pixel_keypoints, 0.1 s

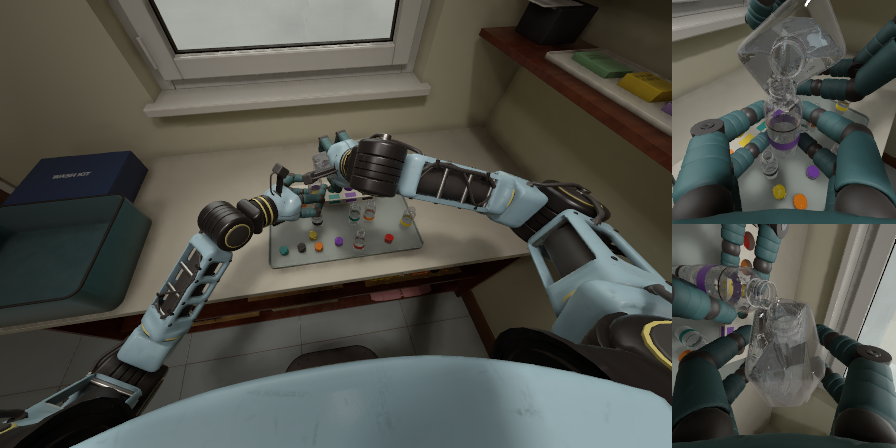R -4 -141 508, -28 -30 91, -27 -89 -37, 50, tips 19 -33 131, 19 33 131, -19 33 131, -19 -33 131. L -49 -80 531, 62 -38 69, 75 55 -37, 23, tips 19 18 130, 19 -20 130, -19 -22 130, -19 21 131. Base. Head -8 56. Camera 603, 0 -56 -83

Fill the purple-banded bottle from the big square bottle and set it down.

R515410497500423493494387503t500519496i500473492m500472492r500528492 L438473499483453505474444494t500484494i500525489m500525489r500475490 B500500500
